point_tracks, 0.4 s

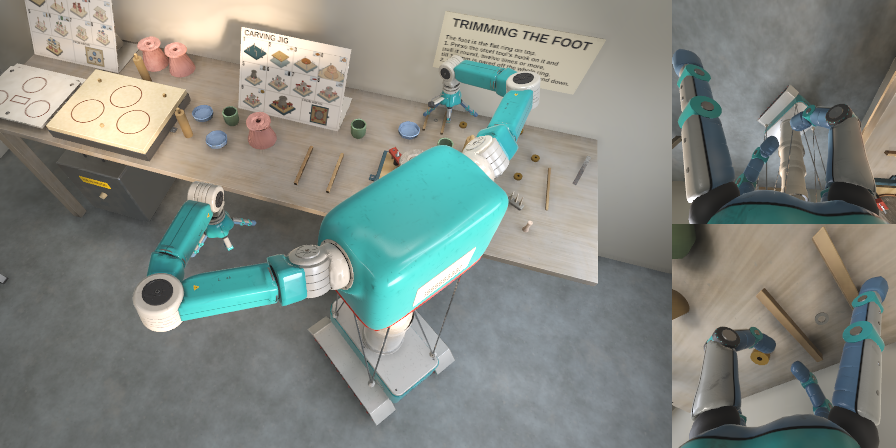R 434 -412 1667, 16 57 80, 23 -81 54, 28, tips 0 -21 111, 91 0 113, 0 20 111, -96 0 109. L -318 45 1239, -1 52 85, -55 -72 43, 22, tips 0 18 111, 94 0 110, 0 -17 111, -94 0 110. Base. Camera 1256, 0 -52 -86
0: (449.8, 89.8, 1.571)
1: (447.7, 119.7, 1.655)
2: (448.8, 111.3, 1.680)
3: (0.000, -0.021, 0.111)
4: (0.091, 0.000, 0.113)
5: (0.000, 0.020, 0.111)
6: (-0.096, 0.000, 0.109)
10: (213.7, 216.3, 1.137)
11: (220.2, 233.6, 1.248)
12: (226.6, 244.4, 1.230)
13: (0.000, 0.018, 0.111)
14: (0.094, 0.000, 0.110)
15: (0.000, -0.017, 0.111)
16: (-0.094, 0.000, 0.110)
base: (0.000, 0.000, 0.000)

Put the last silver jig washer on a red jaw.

0: (442.9, 90.0, 1.586)
1: (436.9, 118.4, 1.677)
2: (435.9, 109.4, 1.702)
4: (0.096, 0.000, 0.108)
5: (0.000, 0.021, 0.112)
10: (213.6, 216.3, 1.136)
11: (220.1, 233.5, 1.248)
12: (226.5, 244.4, 1.229)
14: (0.097, 0.000, 0.108)
16: (-0.097, 0.000, 0.108)
